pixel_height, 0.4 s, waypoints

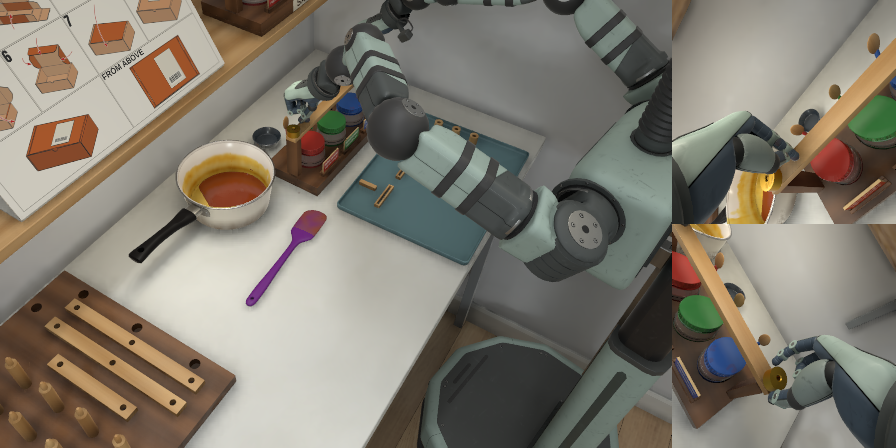R 94 820 1206, 1 100 -1, -96 1 28, 15, tips 3 20 105, 24 58 105, 5 38 56, -8 35 50. L -39 827 1003, -1 100 0, 84 1 -54, 0, tips 7 -43 101, 16 -33 102, 6 -38 53, -8 -36 46. Base. Camera 971, 3 76 65, 100 -3 0

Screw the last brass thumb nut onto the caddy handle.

R364060150500500500485t503516499i498484497m500500501r500500502 L303119140500500500500t506503503i499496502m500501505r500502505 B500500500
